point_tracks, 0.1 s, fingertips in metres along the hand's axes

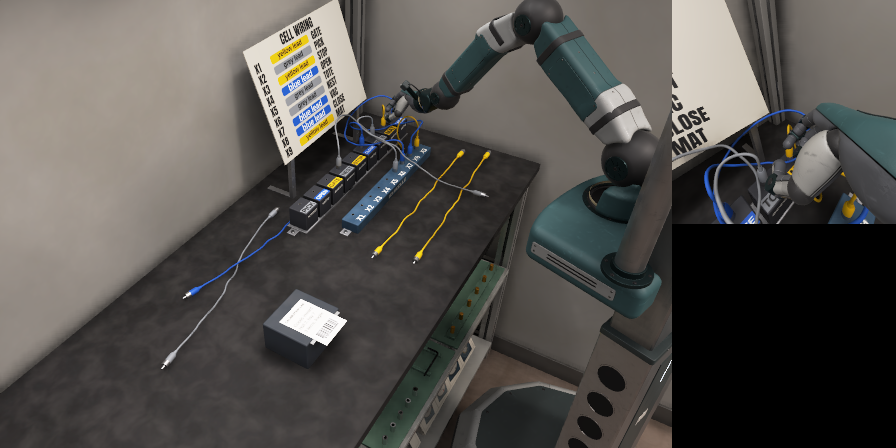R 140 -311 1788, -70 49 53, 14 -63 76, 9, tips 17 29 107, 18 65 108, 6 43 74. Base. Camera 1027, 0 -77 -63
0: (415.9, 89.4, 1.724)
1: (383.5, 117.1, 1.776)
2: (384.3, 112.0, 1.799)
3 thumb: (0.017, 0.029, 0.107)
4 index: (0.018, 0.065, 0.108)
5 middle: (0.006, 0.043, 0.074)
base: (0.000, 0.000, 0.000)

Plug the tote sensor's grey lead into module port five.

0: (417.3, 88.1, 1.720)
1: (384.8, 115.9, 1.772)
2: (385.6, 110.6, 1.796)
3 thumb: (0.017, 0.027, 0.106)
4 index: (0.017, 0.067, 0.107)
5 middle: (0.006, 0.044, 0.074)
